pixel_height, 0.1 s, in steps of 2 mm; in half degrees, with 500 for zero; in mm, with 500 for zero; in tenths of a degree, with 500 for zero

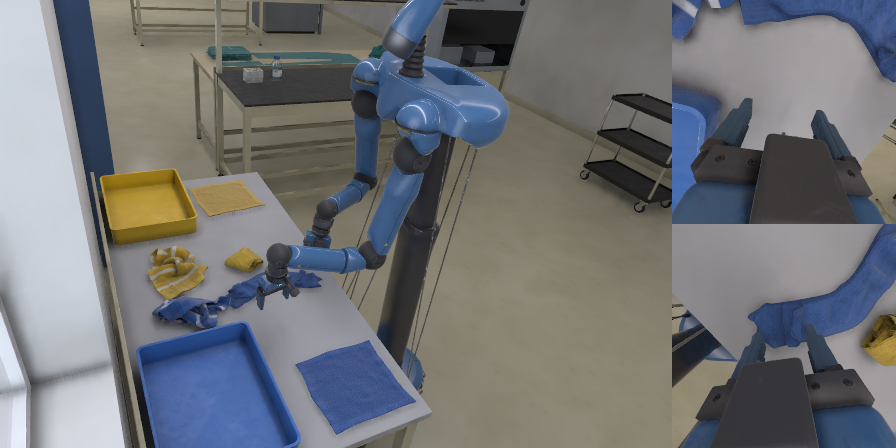R 26 1145 1495, -19 94 -27, -98 -21 -5, 59. L -90 1119 1250, -6 98 20, 81 -7 58, 86. Base. Camera 2045, 6 54 84, 99 -11 0

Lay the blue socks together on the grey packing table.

R310265447505500497494 L272298463 B500500500
